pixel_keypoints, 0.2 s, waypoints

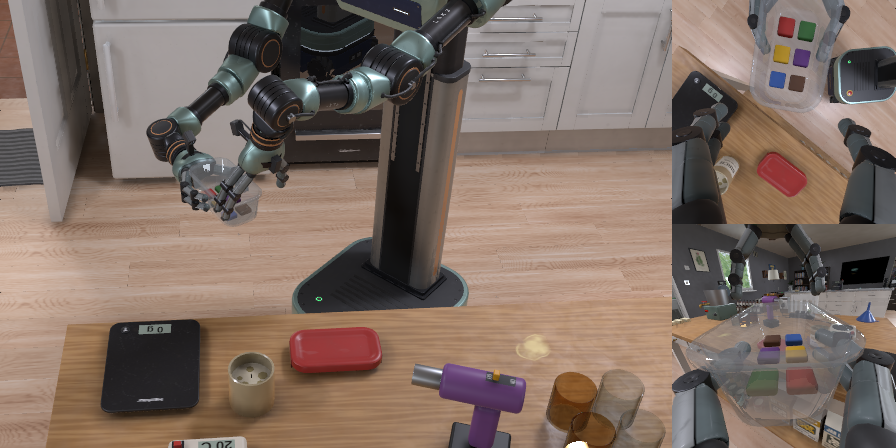R -225 -59 1753, 59 51 -63, -81 34 -48, 70, tips 0 -46 145, 12 42 147, -12 40 146. L -155 -53 1652, -23 63 74, 73 -39 56, 123, tips 0 71 145, 12 -69 147, -12 -70 147. Camera 2005, 4 -79 -61

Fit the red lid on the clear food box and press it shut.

R356411500402446498370463502t500526496i500479497m500480497 L454421487459463489417519480t500500500i500500500m500500500
